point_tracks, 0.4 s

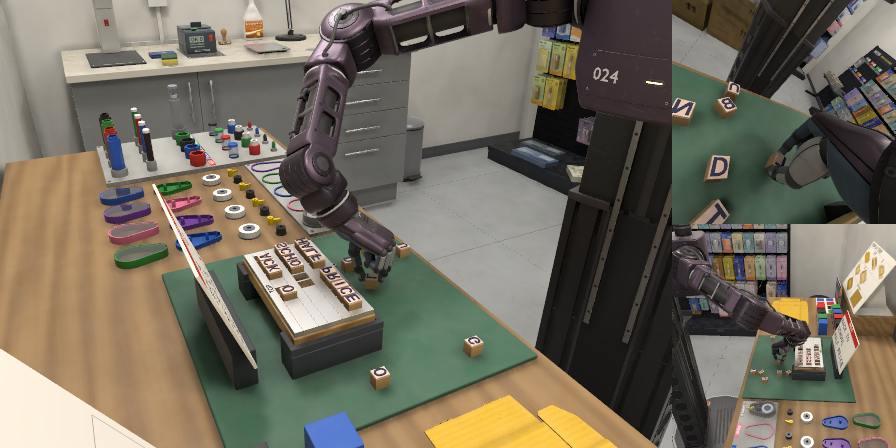R 57 81 835, 0 89 46, 99 5 -11, 7, tips 13 25 105, 13 52 106, 5 37 56, -8 34 50, -18 33 45. Base. Camera 491, 0 -89 -46
0: (373.6, 205.7, 0.780)
1: (362.6, 273.7, 0.837)
2: (379.8, 274.8, 0.834)
3: (0.013, 0.025, 0.105)
4: (0.013, 0.052, 0.106)
5: (0.005, 0.037, 0.056)
6: (-0.008, 0.034, 0.050)
7: (-0.018, 0.033, 0.045)
base: (0.000, 0.000, 0.000)

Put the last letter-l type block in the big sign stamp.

0: (370.8, 185.5, 0.755)
1: (361.4, 254.7, 0.817)
2: (373.8, 257.3, 0.811)
3: (0.014, 0.040, 0.100)
4: (0.015, 0.039, 0.101)
5: (0.005, 0.038, 0.053)
6: (-0.008, 0.035, 0.048)
7: (-0.018, 0.034, 0.043)
